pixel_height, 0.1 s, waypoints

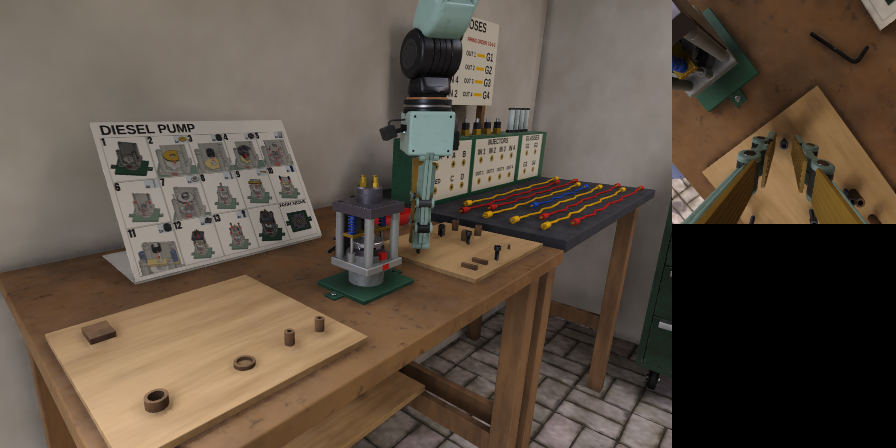R 170 243 822, 0 100 0, 1 0 100, 27. Camera 283, 0 26 97, 100 -1 0

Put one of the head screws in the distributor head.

R418233041500500500473
